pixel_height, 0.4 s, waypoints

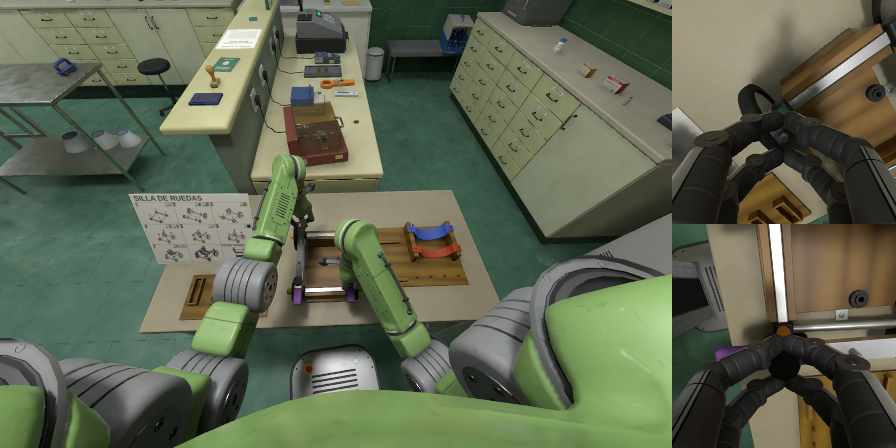R 44 668 244, 0 100 1, 2 -1 100, 0, tips 19 -6 146, 18 6 147, -18 7 146, -18 -6 146. L -125 667 448, 0 100 0, 80 -1 -59, 0, tips 18 6 146, 18 -7 146, -18 -6 146, -18 7 146. Base. Head -8 56. Camera 817, 0 83 56, 100 0 0

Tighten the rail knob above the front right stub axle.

R349278150500531500500t499506497i500490495m500492496r500509496 L300223150500500500500t500498499i500503499m500503498r500497498 B500500500 E500500
